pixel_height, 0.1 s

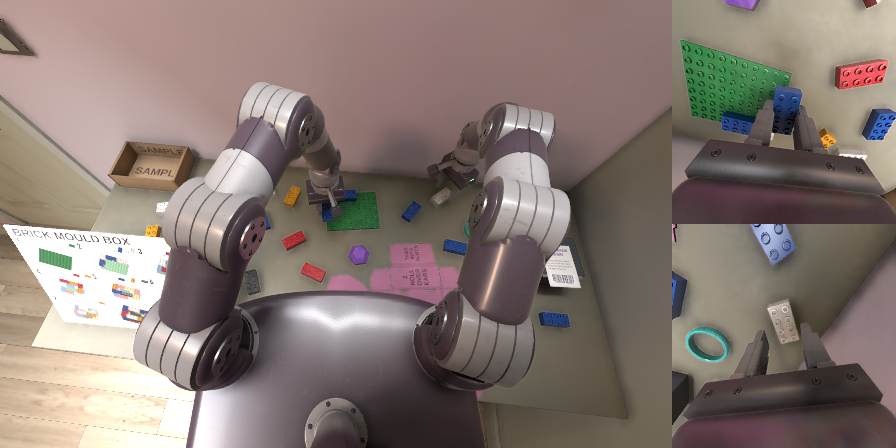R 335 794 521, 0 100 0, -49 0 87, 46. L -29 781 446, 0 100 0, -99 0 -16, 30. Base. Head 0 63. Camera 847, 0 89 45, 100 0 0

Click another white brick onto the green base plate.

R446188053 L330210060500509499490 B500500500
